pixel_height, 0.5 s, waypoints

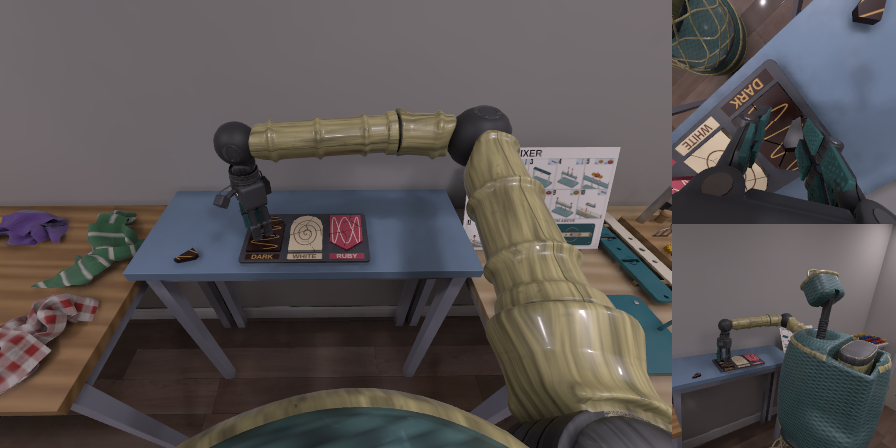R -204 504 521, 0 100 -1, -58 0 82, 44. Head -16 44. Camera 569, 0 69 72, 100 0 0

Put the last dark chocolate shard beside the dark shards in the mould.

R194238058500478500500
